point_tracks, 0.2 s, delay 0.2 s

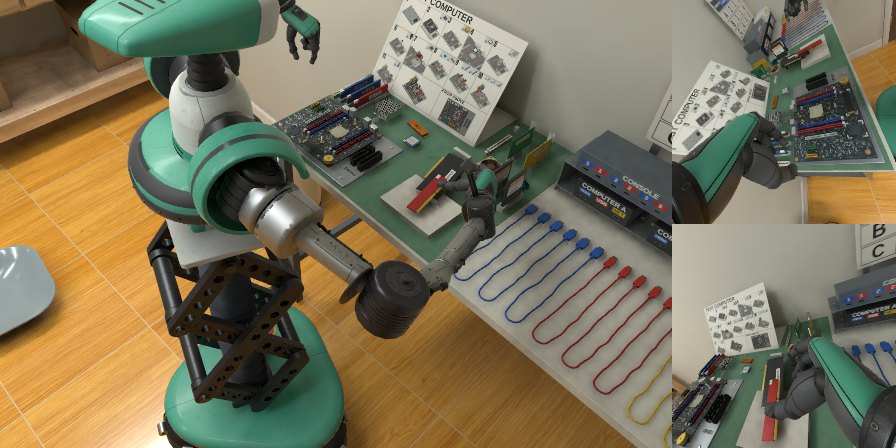R 274 -108 1386, -46 -20 87, 83 -44 34, 47, tips 15 3 125, 15 86 125, 6 44 74, -10 40 66, -21 39 60. L -88 -457 1684, -1 67 74, -90 -32 28, 18, tips 15 -24 125, 15 -72 126, 6 -43 74, -9 -40 66, -21 -40 59. Base. Camera 1964, -1 -67 -74
0: (492.8, 183.0, 1.282)
1: (445.1, 181.3, 1.375)
2: (467.8, 169.1, 1.397)
3: (0.015, 0.003, 0.125)
4: (0.015, 0.086, 0.125)
5: (0.006, 0.044, 0.074)
6: (-0.010, 0.040, 0.066)
7: (-0.021, 0.039, 0.060)
10: (301.4, 15.9, 1.595)
11: (296.7, 54.5, 1.690)
12: (309.1, 58.0, 1.679)
13: (0.015, -0.024, 0.125)
14: (0.015, -0.072, 0.126)
15: (0.006, -0.043, 0.074)
16: (-0.009, -0.040, 0.066)
17: (-0.021, -0.040, 0.059)
base: (0.000, 0.000, 0.000)

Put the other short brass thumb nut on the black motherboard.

0: (488.3, 161.1, 1.307)
1: (444.1, 183.5, 1.391)
2: (452.7, 169.2, 1.417)
3: (0.015, 0.014, 0.124)
4: (0.015, 0.073, 0.124)
5: (0.006, 0.044, 0.073)
6: (-0.010, 0.040, 0.065)
10: (301.5, 16.0, 1.596)
11: (296.8, 54.6, 1.690)
12: (309.2, 58.0, 1.679)
13: (0.015, -0.025, 0.125)
17: (-0.022, -0.040, 0.059)
